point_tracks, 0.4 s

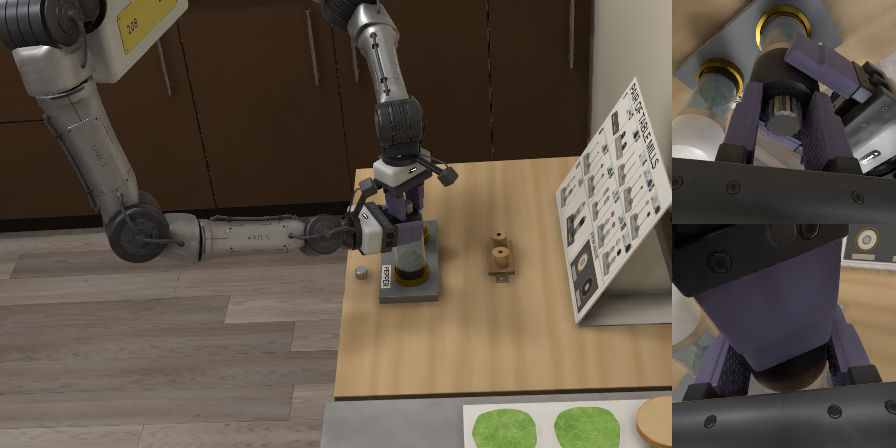R 131 -3 1988, 93 -14 33, 36 50 -79, 55. L 126 -34 1966, 11 82 57, -76 44 -48, 33. Base. Camera 2127, -11 -81 -57
0: (345.9, 230.7, 1.948)
1: (398.5, 211.2, 2.017)
2: (415.2, 231.7, 1.958)
10: (399.6, 147.7, 1.898)
11: (393.9, 210.7, 1.953)
12: (415.2, 198.2, 1.978)
base: (0.000, 0.000, 0.000)

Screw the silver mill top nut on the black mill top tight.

0: (345.7, 230.8, 1.948)
1: (399.4, 212.6, 2.013)
2: (413.9, 230.4, 1.962)
10: (399.2, 147.6, 1.898)
11: (404.6, 212.5, 1.944)
12: (404.1, 196.2, 1.988)
